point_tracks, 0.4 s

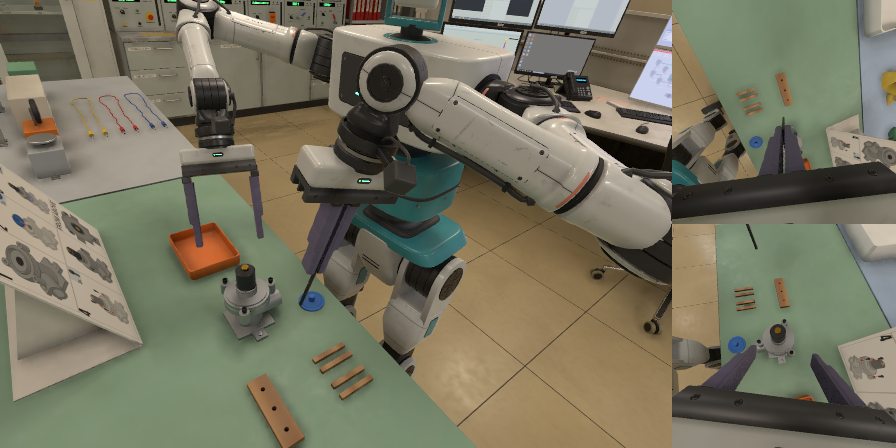R -202 23 712, 11 99 13, -96 14 -26, 100. L -29 53 517, -33 77 55, -84 2 -54, 4. Base. Camera 612, 8 -82 -57
0: (219.8, 171.7, 0.697)
1: (260.9, 230.5, 0.728)
2: (195.9, 239.7, 0.697)
10: (344.2, 190.3, 0.451)
11: (306.2, 261.8, 0.510)
12: (321.6, 260.5, 0.524)
base: (0.000, 0.000, 0.000)

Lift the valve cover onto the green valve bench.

0: (244.3, 181.5, 0.666)
1: (277.1, 247.7, 0.694)
2: (210.5, 246.2, 0.682)
10: (396.2, 203.5, 0.426)
11: (343.5, 273.2, 0.485)
12: (356.5, 274.6, 0.494)
